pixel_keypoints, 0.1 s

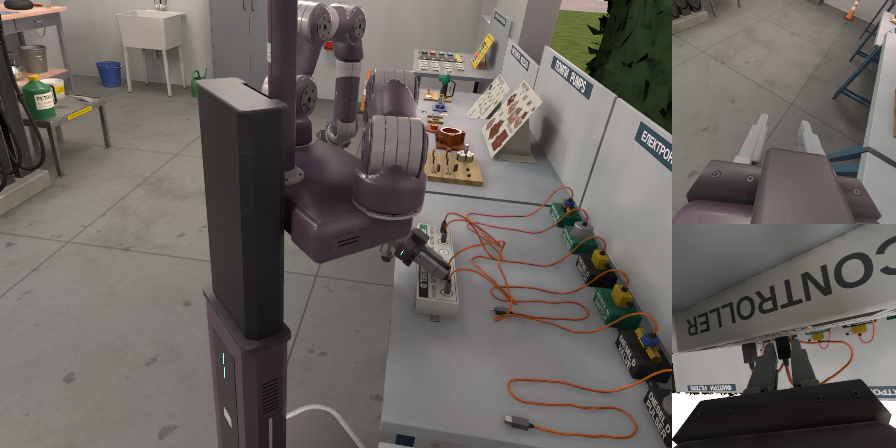R 268 116 1242, 78 61 -12, 45 -42 79, 22. L -31 -250 1605, -24 11 96, 96 -9 25, 44. Base. Camera 1605, 6 -87 -48

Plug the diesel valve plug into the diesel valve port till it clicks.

R565522498601575494606558505 L498369500499383500480385500 B500500500
